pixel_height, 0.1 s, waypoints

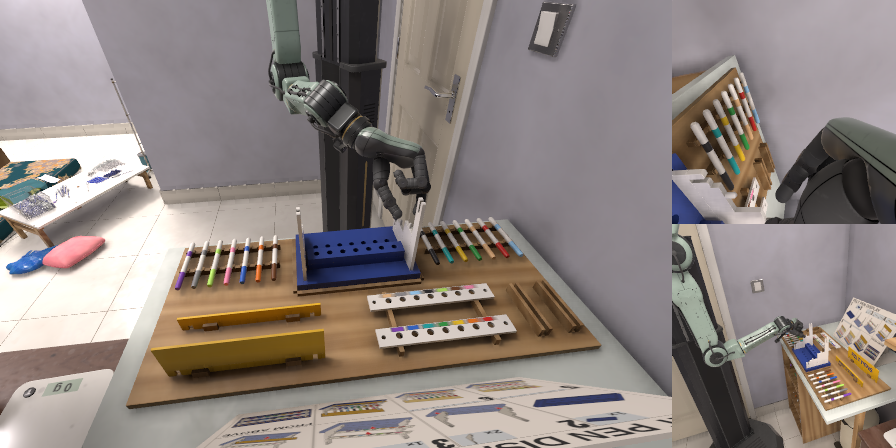R 133 356 498, 14 71 -69, 99 -17 3, 8, tips 19 37 149, 21 76 150, 8 53 88, -13 48 79. Base. Camera 489, -1 62 79, 100 1 0

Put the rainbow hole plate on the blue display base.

R409205154511512492511t500491500i499508500m500500500r500500500 B500500500
